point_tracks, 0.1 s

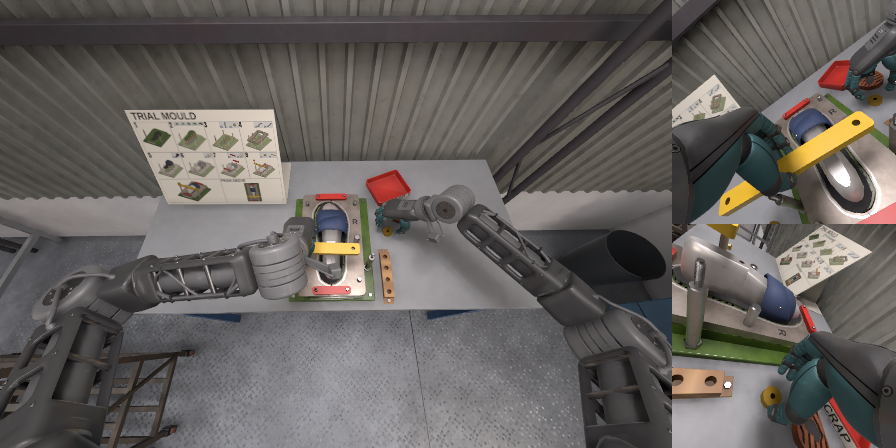R 170 9 704, 0 46 89, -87 -44 22, 44, tips 15 17 125, 24 76 125, 6 76 126, -10 40 66. L -67 55 546, 0 45 89, 0 89 -45, 22, tips 15 -28 124, 25 -65 126, 6 -65 125, -10 -42 56. Base. Head 0 63. Camera 672, 0 -45 -89
0: (398.6, 205.8, 0.597)
1: (398.4, 230.3, 0.697)
2: (379.6, 221.4, 0.711)
3: (0.015, 0.017, 0.125)
4: (0.024, 0.076, 0.125)
5: (0.006, 0.076, 0.126)
6: (-0.010, 0.040, 0.066)
10: (301.0, 223.7, 0.439)
11: (307.1, 253.9, 0.537)
12: (308.1, 237.7, 0.556)
13: (0.015, -0.028, 0.124)
14: (0.025, -0.065, 0.126)
15: (0.006, -0.065, 0.125)
16: (-0.010, -0.042, 0.056)
base: (0.000, 0.000, 0.000)
head: (-0.002, 1.103)

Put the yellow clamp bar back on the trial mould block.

0: (398.6, 205.6, 0.597)
1: (398.3, 230.1, 0.697)
2: (379.6, 221.2, 0.711)
4: (0.023, 0.076, 0.126)
6: (-0.010, 0.040, 0.065)
10: (320.9, 227.8, 0.435)
11: (323.6, 254.5, 0.536)
12: (323.8, 243.8, 0.548)
13: (0.018, -0.055, 0.114)
14: (0.022, -0.049, 0.121)
15: (0.005, -0.052, 0.119)
head: (-0.003, 1.102)
